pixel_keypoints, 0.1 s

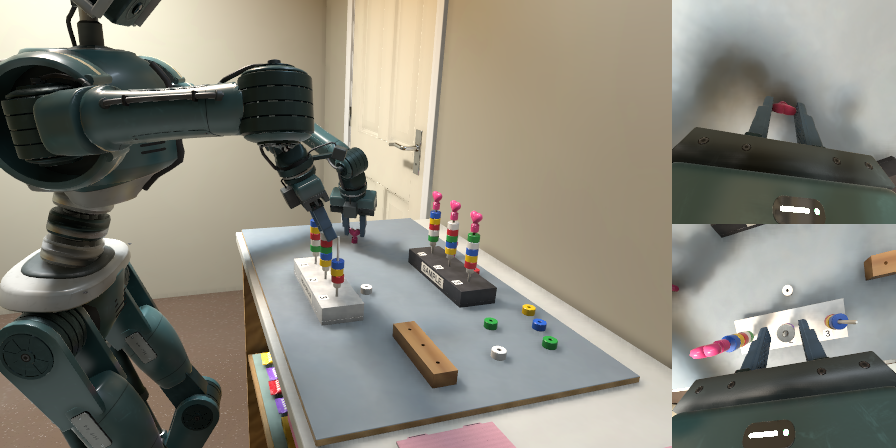R -19 12 958, 38 83 41, 30 31 -90, 40. L 50 17 1284, 6 77 64, 97 11 -22, 31. Base. Camera 460, 2 -95 -31

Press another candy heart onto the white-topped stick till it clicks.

R464428500 L516453500525510501510507499 B500500500
